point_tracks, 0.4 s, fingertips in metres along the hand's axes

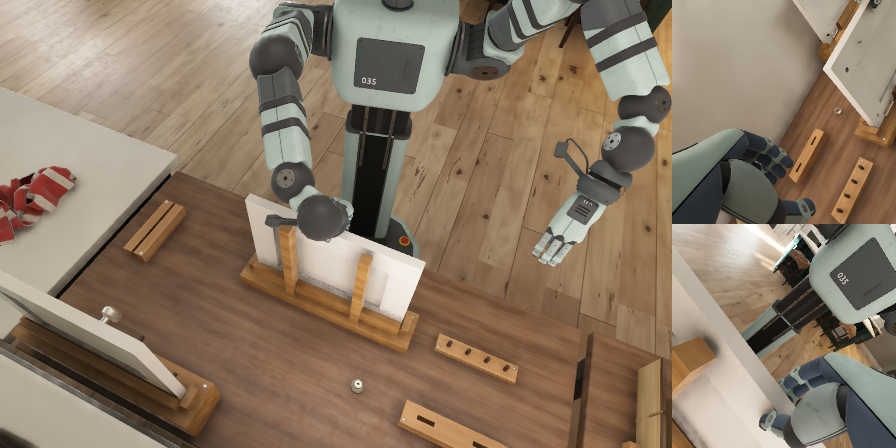R -12 15 851, -5 58 81, 34 -76 56, 13, tips 12 25 104, 18 51 106, 4 51 105, -11 50 102. L 377 37 776, -4 57 82, 63 -62 47, 35, tips 13 -16 104, 17 -63 105, 3 -63 106, -10 -63 102. Base. Camera 1007, 4 -58 -81
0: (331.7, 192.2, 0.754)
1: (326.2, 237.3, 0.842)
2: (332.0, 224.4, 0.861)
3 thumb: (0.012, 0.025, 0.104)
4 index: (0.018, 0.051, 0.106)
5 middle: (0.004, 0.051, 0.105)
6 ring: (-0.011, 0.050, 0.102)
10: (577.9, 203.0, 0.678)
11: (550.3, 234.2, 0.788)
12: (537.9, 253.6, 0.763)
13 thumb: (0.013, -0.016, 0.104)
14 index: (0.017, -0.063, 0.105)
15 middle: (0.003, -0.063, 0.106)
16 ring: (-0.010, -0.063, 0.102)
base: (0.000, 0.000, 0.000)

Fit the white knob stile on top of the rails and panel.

0: (331.5, 192.0, 0.753)
1: (325.9, 237.5, 0.841)
2: (332.0, 224.0, 0.861)
3 thumb: (0.012, 0.024, 0.104)
4 index: (0.016, 0.052, 0.105)
5 middle: (0.004, 0.052, 0.105)
6 ring: (-0.011, 0.051, 0.102)
10: (577.7, 203.0, 0.677)
11: (550.2, 234.1, 0.788)
12: (537.8, 253.6, 0.763)
13 thumb: (0.013, -0.015, 0.104)
16 ring: (-0.011, -0.063, 0.102)
